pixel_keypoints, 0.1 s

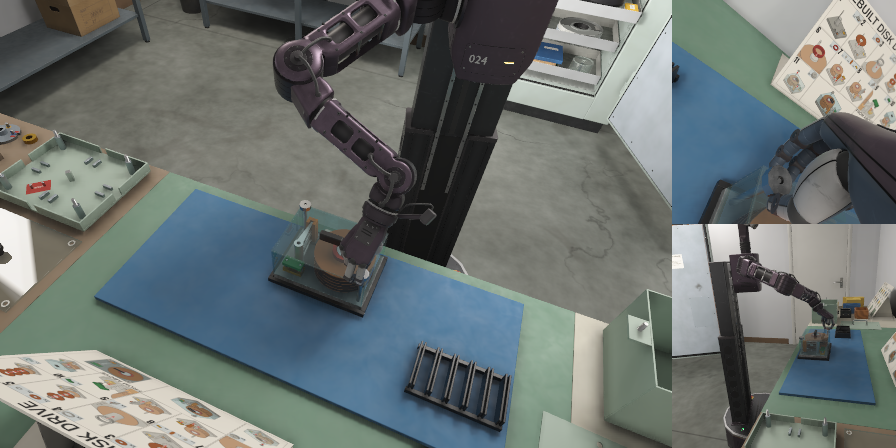R 50 96 822, -6 66 75, -59 58 -56, 15, tips 7 25 103, 21 54 105, 4 52 103, -9 36 47, -18 35 43. Base. Camera 799, 5 -67 -74

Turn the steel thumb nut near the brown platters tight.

R532514498529568494522579503t499500500i500499500m501500500r500500500l500500500 B500500500
